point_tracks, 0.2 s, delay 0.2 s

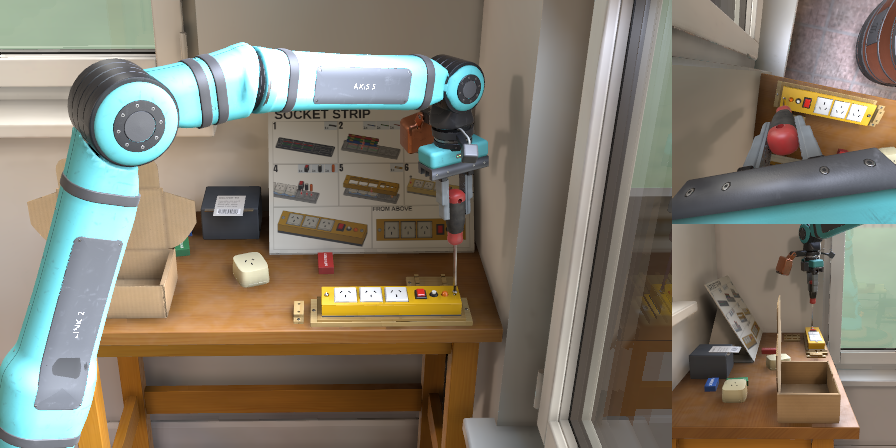R 205 -26 1551, 8 90 43, -90 24 -35, 31. Base. Camera 918, 0 -88 -47
0: (452.1, 142.6, 1.500)
1: (466.3, 204.5, 1.560)
2: (440.9, 211.5, 1.543)
base: (0.000, 0.000, 0.000)

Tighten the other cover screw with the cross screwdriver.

0: (452.0, 138.4, 1.496)
1: (464.0, 201.0, 1.555)
2: (443.0, 206.7, 1.542)
